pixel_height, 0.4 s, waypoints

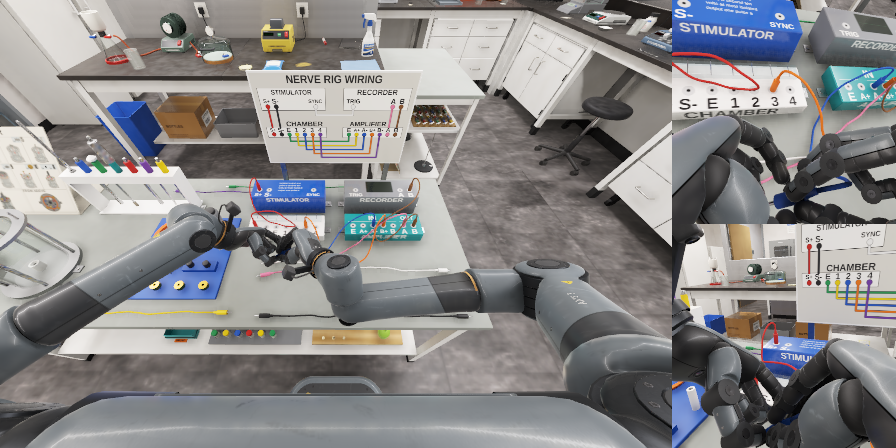R -135 510 305, -67 74 10, -4 -17 98, 0, tips 17 37 123, 24 53 124, 6 54 124, -13 42 57. L -148 533 306, 69 59 -41, -3 -55 -84, 12, tips 17 -25 107, 25 -63 109, 6 -44 69, -13 -41 61. Base. Head 0 52. Camera 663, 0 79 62, 100 0 0

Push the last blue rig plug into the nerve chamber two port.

R281252153500500500499t503528487i499485493m500486492r500499500 L276255135500500500501t501502501i500500500m500500506r500502506 B500500500
